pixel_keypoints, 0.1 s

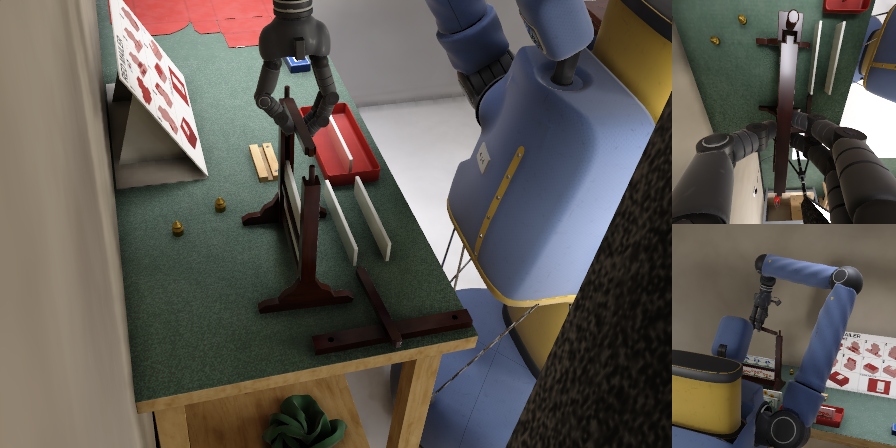R -61 -168 1210, 2 84 54, 97 -14 18, 12, tips 0 -18 176, 15 16 178, -15 16 178. Base. Camera 1010, 6 -74 -67

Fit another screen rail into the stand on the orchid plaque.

R459245503456351504468349502t500525488i500480492m500479491 B500500500
